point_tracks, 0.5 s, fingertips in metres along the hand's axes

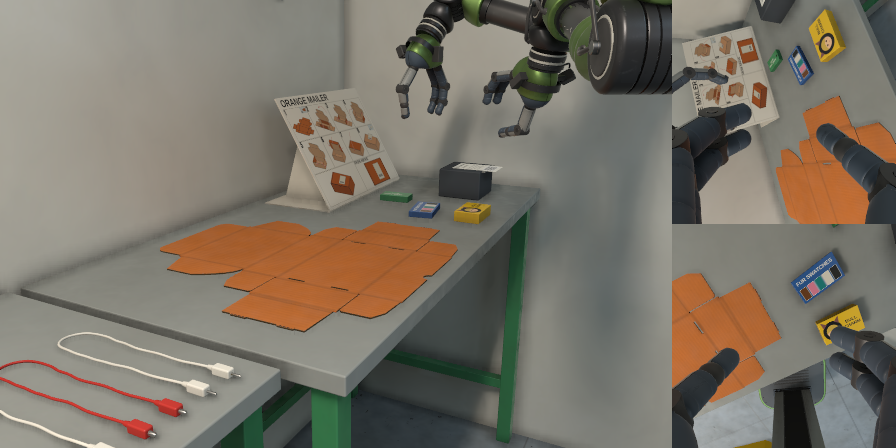R 182 -246 1328, -2 94 34, 78 -20 60, 73, tips 0 -45 146, 12 44 147, -12 44 147. L 305 -205 1159, -29 34 89, 22 93 -28, 52, tips 0 35 145, 12 -34 146, -12 -34 146. Base. Camera 387, -1 -96 -28
0: (423.6, 50.1, 1.287)
1: (404.4, 110.0, 1.300)
2: (434.4, 106.1, 1.355)
3 thumb: (0.000, -0.045, 0.146)
4 index: (0.012, 0.044, 0.147)
5 middle: (-0.012, 0.044, 0.147)
10: (535.7, 78.1, 1.051)
11: (503.9, 130.4, 1.148)
12: (492.7, 96.5, 1.169)
13 thumb: (0.000, 0.035, 0.145)
14 index: (0.012, -0.034, 0.146)
15 middle: (-0.012, -0.034, 0.146)
base: (0.000, 0.000, 0.000)

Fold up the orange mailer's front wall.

0: (424.0, 50.1, 1.288)
1: (404.8, 109.9, 1.301)
2: (434.6, 106.1, 1.357)
4 index: (0.012, 0.044, 0.146)
5 middle: (-0.012, 0.044, 0.146)
10: (536.0, 78.1, 1.053)
11: (504.2, 130.5, 1.149)
12: (493.0, 96.5, 1.170)
base: (-0.001, 0.035, 0.138)
